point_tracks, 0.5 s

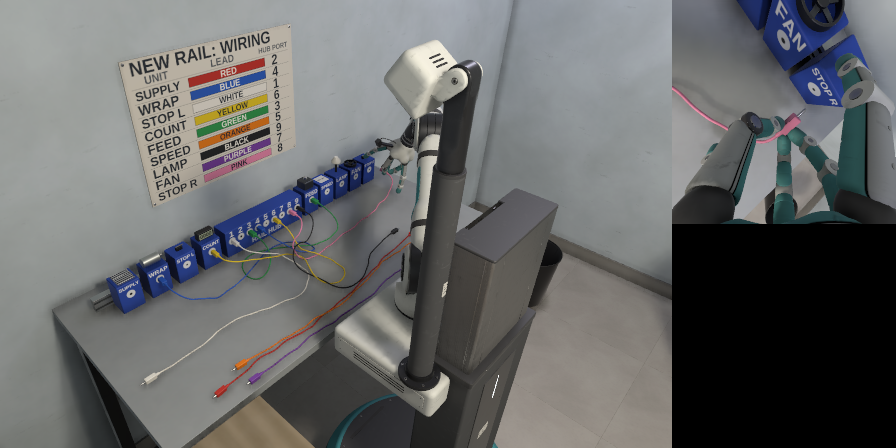R 188 -196 1855, -40 59 70, 66 -35 67, 9, tips 0 -13 146, 89 -29 145, 7 10 147, -7 10 145, -89 -29 145. Base. Camera 969, 1 -82 -57
0: (402.1, 147.0, 1.771)
1: (383.7, 170.8, 1.845)
2: (388.4, 168.6, 1.865)
3: (0.000, -0.013, 0.146)
4: (0.089, -0.029, 0.145)
5: (0.007, 0.010, 0.147)
6: (-0.007, 0.010, 0.145)
7: (-0.089, -0.029, 0.145)
base: (0.000, 0.000, 0.000)

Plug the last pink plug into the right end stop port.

0: (399.5, 148.5, 1.778)
1: (381.9, 171.7, 1.856)
2: (385.2, 170.2, 1.870)
3: (0.000, -0.006, 0.143)
5: (0.004, 0.005, 0.144)
6: (-0.004, 0.007, 0.143)
7: (-0.090, -0.029, 0.145)
